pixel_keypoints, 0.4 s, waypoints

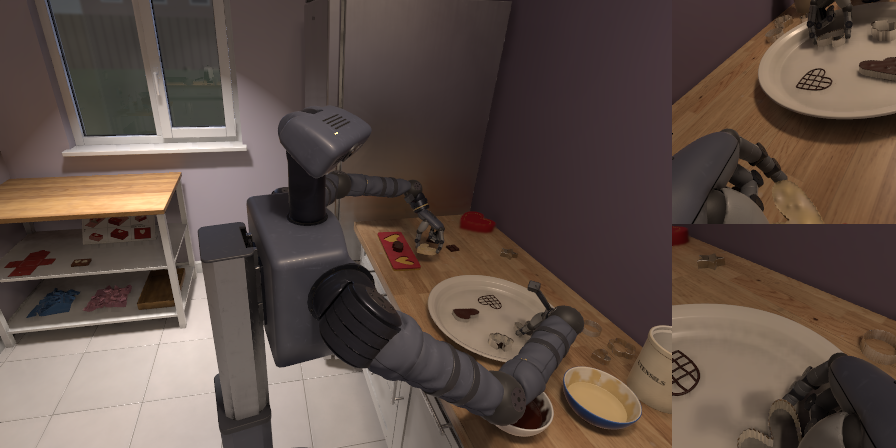R 555 298 1107, -32 55 77, 83 -24 51, 39, tips 16 9 125, 15 82 125, 6 45 63, -10 43 56, -22 42 51. L 337 86 1395, -16 97 18, -89 -22 39, 39, tips 15 -8 124, 15 -80 125, 7 -45 63, -10 -43 56, -22 -42 51. Base. Camera 764, 2 -89 -45

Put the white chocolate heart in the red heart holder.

R721629501685657504694649497t501537492i505464491m500500500r500500500l500500500 L588480534574523535584528536t501488500i501512499m500500500r500501500l501500500 B500500500
